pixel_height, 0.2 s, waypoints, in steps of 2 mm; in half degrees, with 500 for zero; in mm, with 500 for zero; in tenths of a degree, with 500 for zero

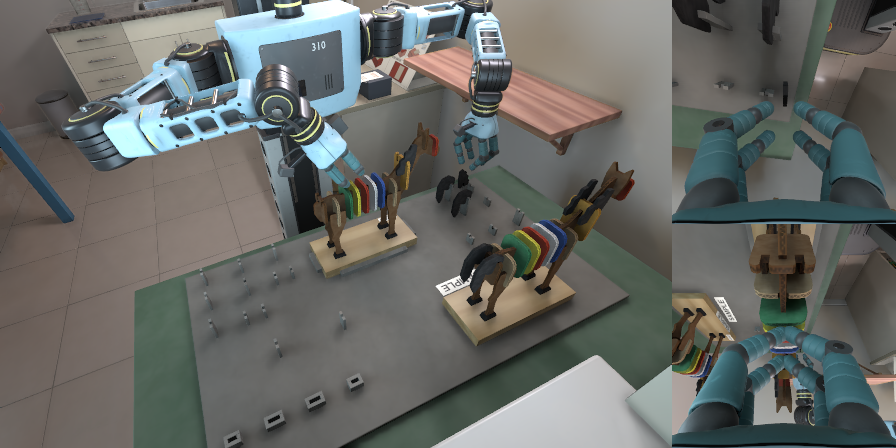R 2 394 559, 48 85 22, -41 0 91, 0, tips 18 -3 129, 19 6 129, -19 4 130, -19 -5 129. L 327 526 788, 0 100 0, -54 0 84, 20, tips 19 18 131, 19 -18 131, -19 -18 131, -19 18 131. Base. Camera 1419, -5 68 73, 100 7 0

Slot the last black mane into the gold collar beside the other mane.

R350177510500500500500t500529480i500459465m500461463r500540464 L470164439500500500500t500500500i500500500m500499500r500500500 B500500500
